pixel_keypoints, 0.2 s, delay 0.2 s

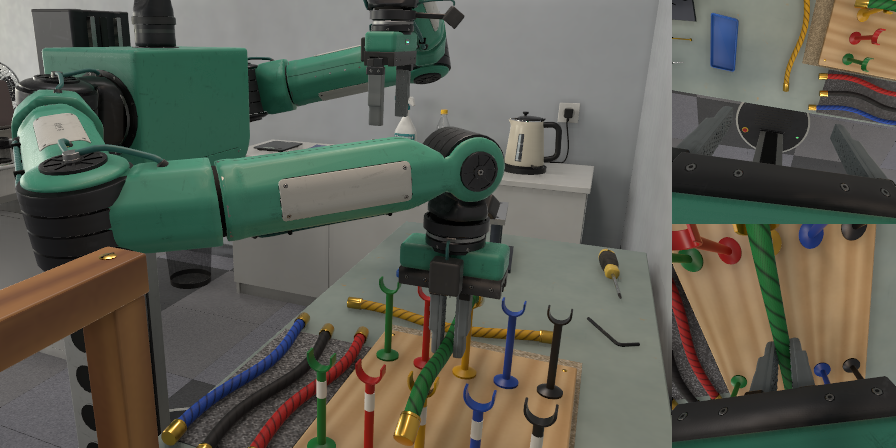R 129 136 683, 0 96 29, 92 12 -38, 14. L 84 -174 934, -1 95 30, -41 27 -87, 110. Camera 448, 1 -95 -30

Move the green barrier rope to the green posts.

R615512477604654490620659497 L555214500538340500565327500
